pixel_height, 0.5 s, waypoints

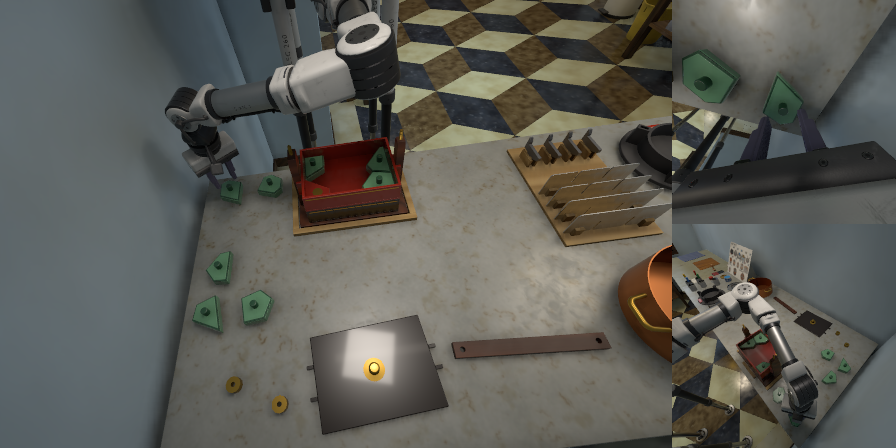R -345 557 538, -10 99 10, -76 -1 -65, 38. Base. Camera 623, -8 83 56, 100 9 0

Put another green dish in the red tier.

R228184040500500500500 B500500500
